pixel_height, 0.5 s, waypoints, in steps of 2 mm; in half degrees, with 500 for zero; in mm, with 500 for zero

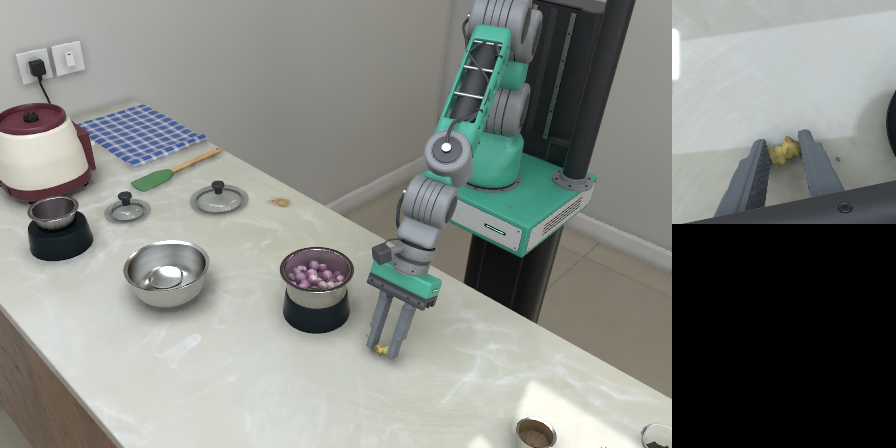R 103 776 788, -24 92 -31, -79 0 62, 29. Camera 1655, 2 56 83, 100 -3 0

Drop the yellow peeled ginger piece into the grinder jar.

R374300482499500501471
